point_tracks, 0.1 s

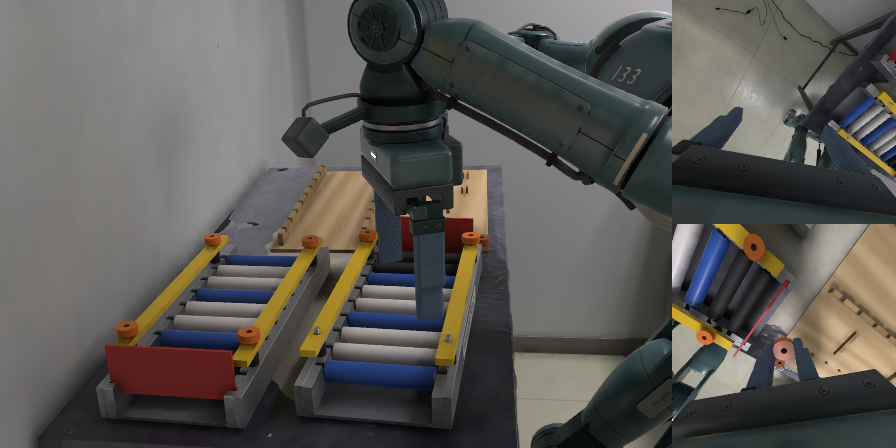R 145 -88 1436, 6 93 35, -61 -24 76, 27. L 61 42 687, 7 94 34, -19 -33 93, 110. Base. Camera 590, -6 -94 -35
0: (415.1, 106.4, 1.393)
1: (426.1, 175.8, 1.418)
2: (408.1, 170.6, 1.453)
10: (401.6, 134.4, 0.646)
11: (387.6, 245.6, 0.747)
12: (430.4, 304.7, 0.627)
base: (0.000, 0.000, 0.000)

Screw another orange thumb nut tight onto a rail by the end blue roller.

0: (417.9, 111.7, 1.339)
1: (429.2, 183.1, 1.367)
2: (410.1, 178.9, 1.395)
10: (401.7, 134.0, 0.646)
11: (387.6, 245.2, 0.747)
12: (430.4, 304.4, 0.627)
